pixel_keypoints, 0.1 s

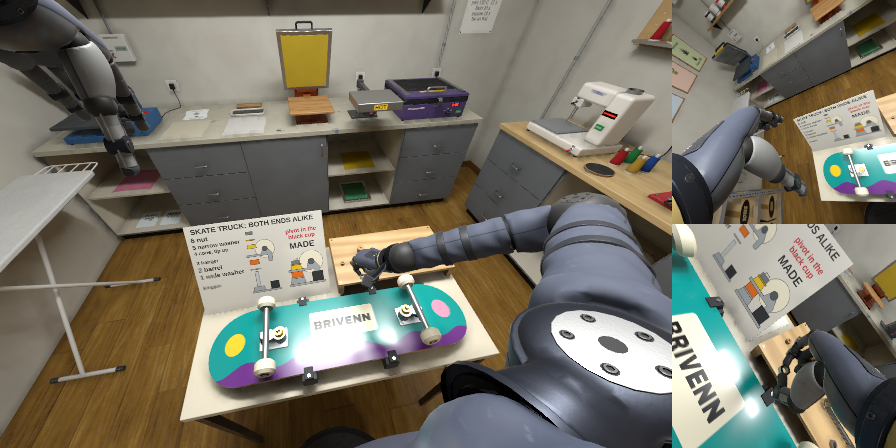R 83 168 758, 0 72 70, -64 -54 55, 5, tips 18 32 107, 18 60 108, 7 44 65, -10 42 57, -22 41 52. L -236 -96 279, 0 72 70, 46 62 -64, 96, tips 15 12 123, 21 -106 124, 4 -106 125, -13 -107 122, -28 -104 102. Base. Camera 1630, 0 -72 -70

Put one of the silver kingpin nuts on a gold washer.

R511555459511594467508589461t500502499i501495498m500500500r500500500l500500501 L208162498 B500500500
